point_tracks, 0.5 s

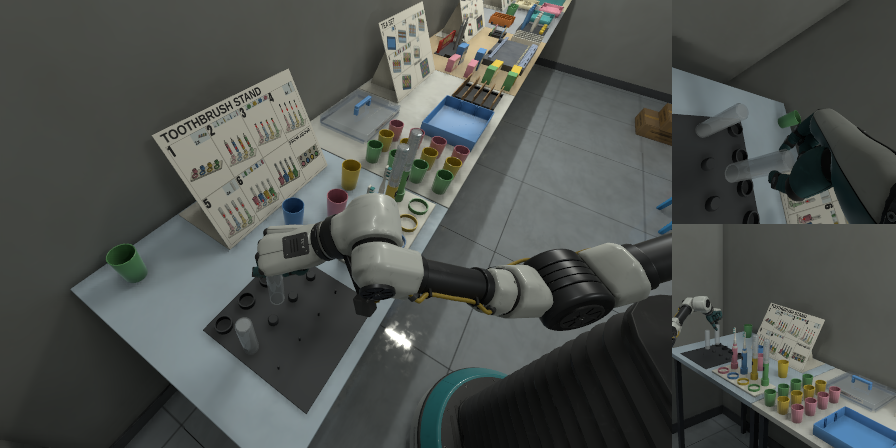R -110 87 551, -33 36 87, -93 1 -36, 14, tips 15 26 124, 15 66 125, 7 45 63, -10 42 56, -22 42 51. Base. Camera 643, 8 -65 -76
0: (286.8, 253.4, 0.447)
1: (282.8, 271.3, 0.558)
2: (263.4, 272.6, 0.545)
3: (0.015, 0.026, 0.124)
4: (0.015, 0.066, 0.125)
5: (0.007, 0.045, 0.063)
6: (-0.010, 0.042, 0.056)
7: (-0.022, 0.042, 0.051)
base: (0.000, 0.000, 0.000)

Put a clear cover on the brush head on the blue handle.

0: (325.9, 172.3, 0.456)
1: (309.6, 207.0, 0.563)
2: (299.0, 207.6, 0.555)
3: (0.016, 0.039, 0.122)
4: (0.016, 0.054, 0.122)
6: (-0.011, 0.043, 0.056)
7: (-0.021, 0.042, 0.051)
